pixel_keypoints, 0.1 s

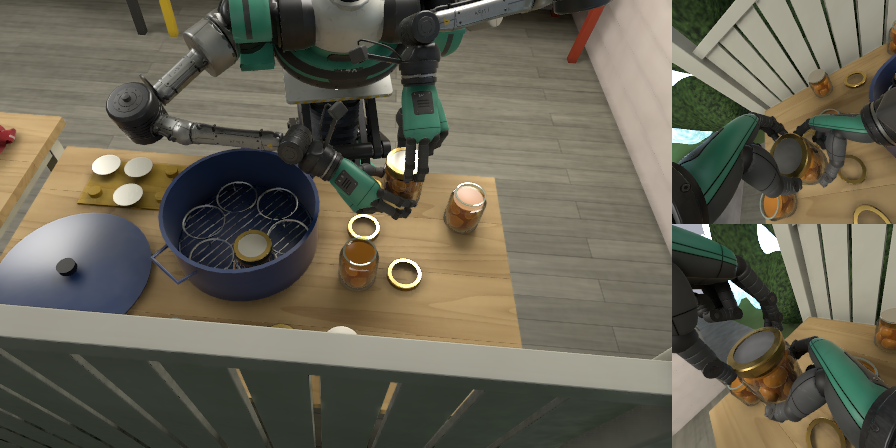R 122 -67 914, 77 6 64, 39 75 -54, 73, tips 15 3 124, 24 91 125, 6 91 125, -9 40 65, -21 39 59. L 130 -118 850, -2 59 81, -14 -80 58, 66, tips 15 -7 124, 24 -88 126, 5 -87 125, -10 -43 56, -22 -41 51. Base. Camera 854, 2 -59 -81

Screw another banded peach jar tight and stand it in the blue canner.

R515437499552428495569469504t504550489i498477499m500477496r500500497l501500497 L580324498566382494572423504t502464494i498518499m500518496r500500500l500500500 B500500500
